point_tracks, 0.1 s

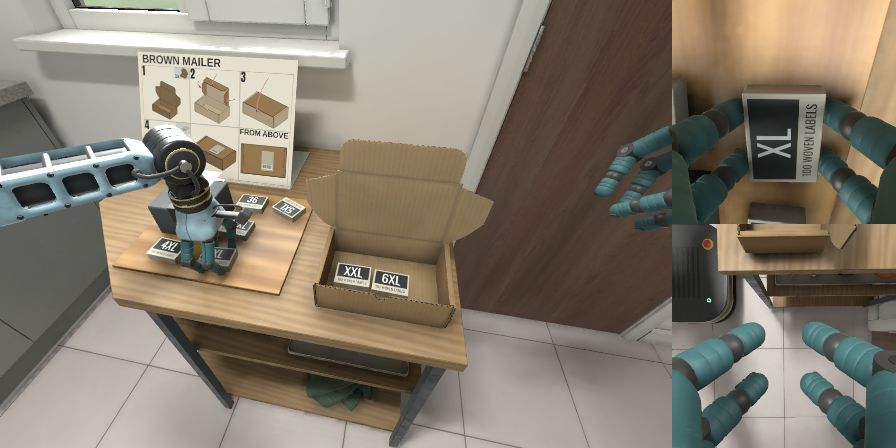R 345 -24 350, -38 62 69, 20 -67 72, 21, tips 19 -19 131, 19 19 131, -19 19 131, -19 -19 131. L -229 63 572, 0 73 68, -12 68 -72, 40, tips 19 28 130, 19 -28 131, -19 -28 131, -19 28 130. Base. Head 11 43. Camera 459, 0 -73 -68
0: (768.3, 114.0, 0.268)
1: (636.7, 213.9, 0.336)
2: (618.9, 192.1, 0.365)
3: (0.019, -0.019, 0.131)
4: (0.019, 0.019, 0.131)
5: (-0.019, 0.019, 0.131)
6: (-0.019, -0.019, 0.131)
10: (195.9, 207.9, 0.490)
11: (209.0, 267.9, 0.550)
12: (221.9, 244.2, 0.594)
13: (0.019, 0.028, 0.130)
14: (0.019, -0.028, 0.131)
15: (-0.019, -0.028, 0.131)
16: (-0.019, 0.028, 0.130)
base: (0.000, 0.000, 0.000)
head: (0.201, 0.749)

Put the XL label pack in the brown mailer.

0: (768.5, 114.1, 0.268)
1: (636.9, 214.1, 0.335)
2: (618.9, 192.1, 0.365)
10: (193.3, 200.1, 0.479)
11: (208.7, 259.1, 0.544)
12: (218.7, 241.2, 0.577)
13: (0.019, 0.019, 0.128)
14: (0.019, -0.013, 0.127)
15: (-0.019, -0.013, 0.127)
16: (-0.019, 0.013, 0.127)
